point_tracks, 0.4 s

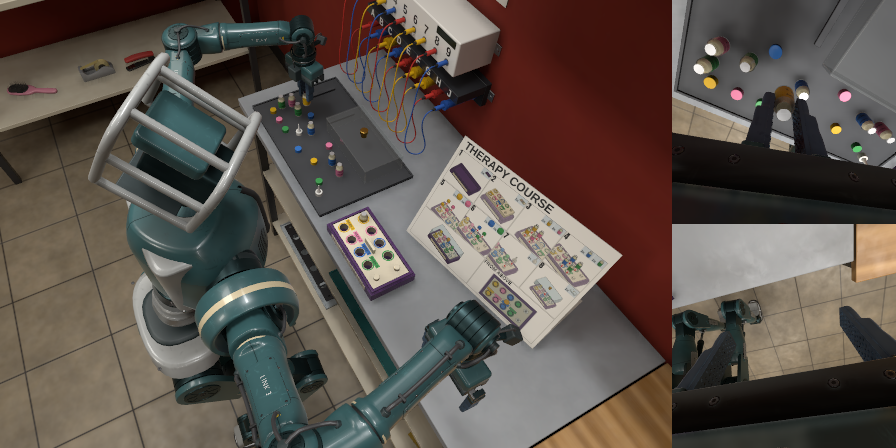R 194 263 896, 0 56 83, 45 74 -50, 110. L -86 -375 1471, 0 56 83, 68 61 -41, 20. Base. Camera 1937, 0 -56 -83
0: (459.2, 348.4, 0.797)
1: (425.7, 341.3, 0.929)
2: (466.9, 407.0, 0.863)
10: (302.9, 58.8, 1.372)
11: (309.8, 96.7, 1.463)
12: (300.6, 89.6, 1.480)
base: (0.000, 0.000, 0.000)

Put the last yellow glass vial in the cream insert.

0: (459.2, 348.5, 0.797)
1: (425.7, 341.4, 0.929)
2: (466.9, 407.1, 0.863)
10: (311.4, 80.0, 1.311)
11: (317.0, 117.8, 1.403)
12: (309.4, 111.0, 1.418)
